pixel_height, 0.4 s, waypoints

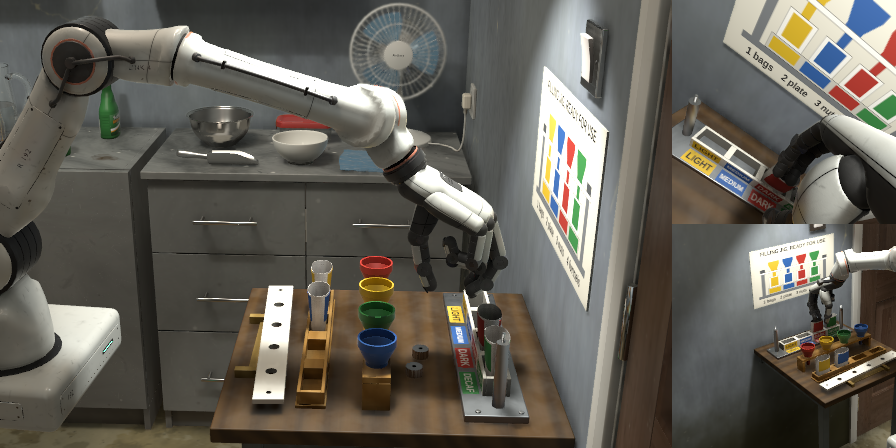R 179 560 1240, -2 100 1, 100 2 -4, 41, tips 21 35 176, 34 98 178, 9 98 178, -14 57 94, -30 56 84. Base. Camera 694, 0 35 94, 100 -1 0

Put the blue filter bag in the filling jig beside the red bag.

R390271134500499501499t500501500i500499500m500500500r500500500l500500500 B500500500
